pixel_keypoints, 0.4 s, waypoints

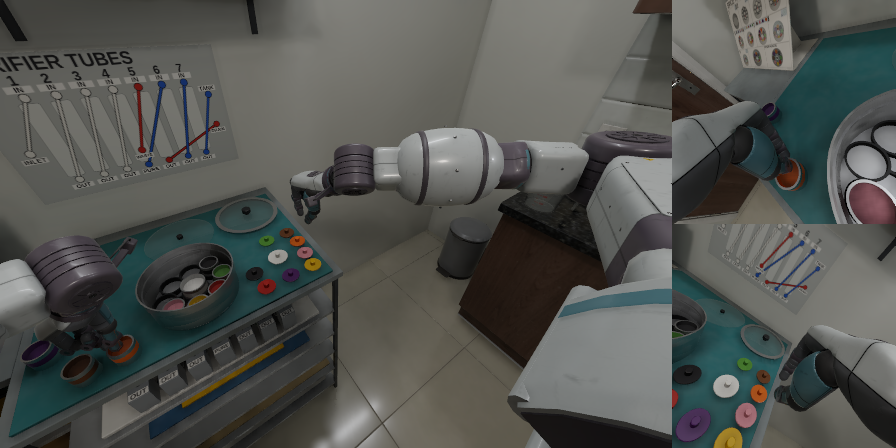R -85 -28 713, -15 65 75, -61 -66 44, 3, tips 21 41 153, 24 75 155, 8 54 93. L -462 243 527, 11 77 63, 99 -13 -1, 0, tips 21 -48 154, 24 -68 156, 9 -54 93. Base. Camera 1421, 0 -78 -62

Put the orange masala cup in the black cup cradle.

R471433500469485502467480497t500500500i500501500m500500499 L226625491275675493266676493t502490496i502510496m500500495 B500501500
